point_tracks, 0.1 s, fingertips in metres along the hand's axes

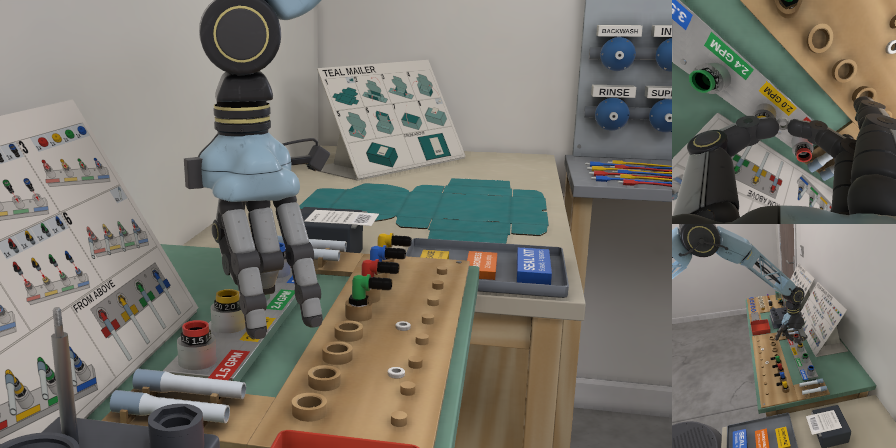R -97 70 884, 1 96 27, 46 24 -86, 10, tips 0 -18 159, 30 99 175, 0 15 160, -30 96 176. Camera 375, 0 -96 -28
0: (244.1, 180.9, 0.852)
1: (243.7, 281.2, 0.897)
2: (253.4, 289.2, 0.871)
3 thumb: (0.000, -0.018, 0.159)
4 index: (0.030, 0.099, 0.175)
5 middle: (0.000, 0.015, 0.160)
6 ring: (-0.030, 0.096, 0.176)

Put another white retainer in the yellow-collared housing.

0: (226.7, 177.5, 0.869)
1: (227.8, 277.1, 0.910)
2: (233.8, 282.4, 0.893)
3 thumb: (0.000, -0.015, 0.156)
5 middle: (0.000, 0.008, 0.157)
6 ring: (-0.030, 0.095, 0.176)
